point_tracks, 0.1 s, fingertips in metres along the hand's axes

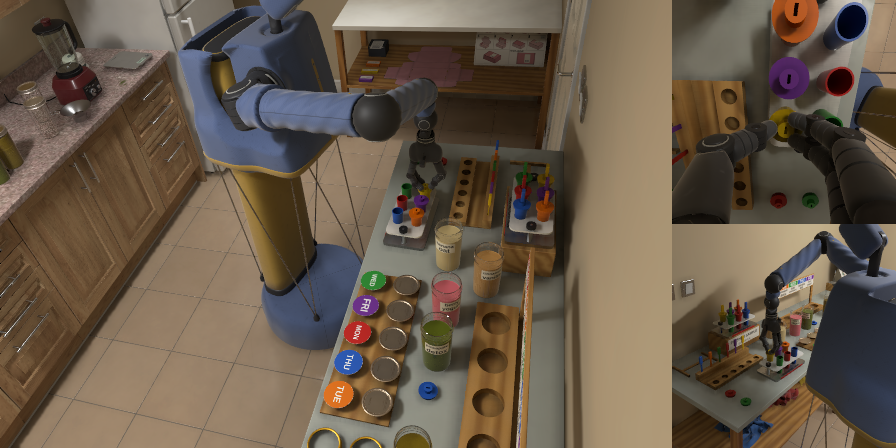R 313 -141 1970, 11 73 68, -94 -14 30, 13, tips 0 -21 177, 15 14 177, -15 16 177. Base. Camera 1397, -11 -73 -68
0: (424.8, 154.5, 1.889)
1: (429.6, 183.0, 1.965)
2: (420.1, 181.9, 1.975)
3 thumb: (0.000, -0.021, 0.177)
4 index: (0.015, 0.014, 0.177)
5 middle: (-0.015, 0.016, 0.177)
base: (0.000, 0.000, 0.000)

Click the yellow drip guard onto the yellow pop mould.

0: (424.8, 154.2, 1.888)
1: (427.7, 182.6, 1.966)
2: (422.0, 181.9, 1.972)
3 thumb: (0.000, -0.018, 0.176)
4 index: (0.015, 0.012, 0.177)
5 middle: (-0.015, 0.014, 0.177)
